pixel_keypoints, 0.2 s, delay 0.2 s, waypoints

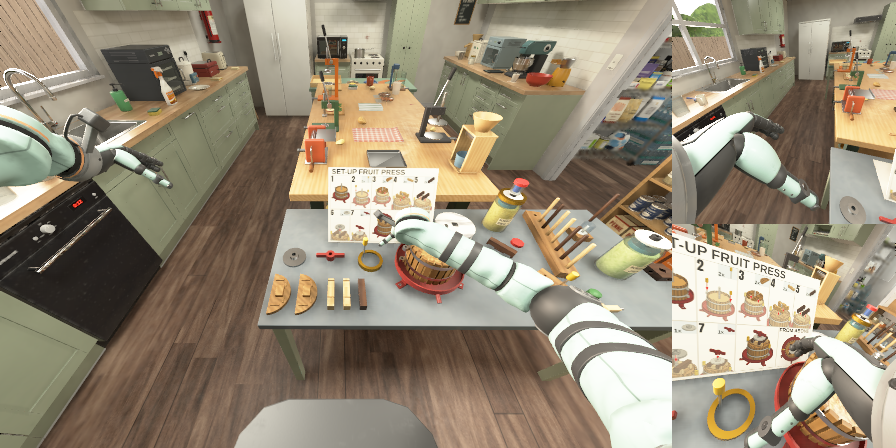R 176 32 712, -31 47 82, 67 -50 54, 81, tips 13 -23 96, 17 102 97, 4 102 97. L -354 -102 454, 49 27 83, 65 52 -56, 81, tips 13 10 103, 18 -89 104, 3 -89 105. Base. Head 0 42. Camera 698, 0 -72 -69

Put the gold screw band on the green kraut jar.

R553504611529542600546518591t500500499i500500500m500500500 L240372500331440500321410500 B500501500 E499500
